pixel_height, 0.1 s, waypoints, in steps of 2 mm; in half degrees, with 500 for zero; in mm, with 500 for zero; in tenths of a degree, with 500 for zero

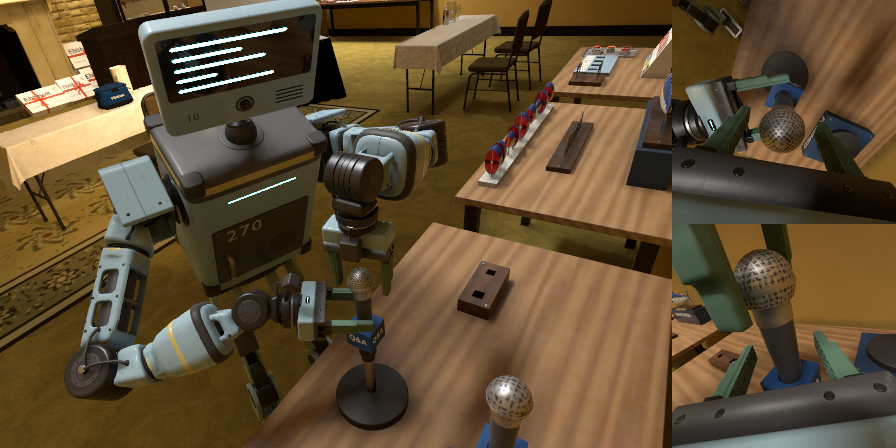R -5 564 591, 99 11 -1, -1 0 -100, 70. L -6 497 591, -1 100 0, 92 1 -39, 80. Base. Camera 1600, -6 53 85, 99 11 0

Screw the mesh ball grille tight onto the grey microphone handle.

R339311518500501500500 L364256575496485500500 B501500500
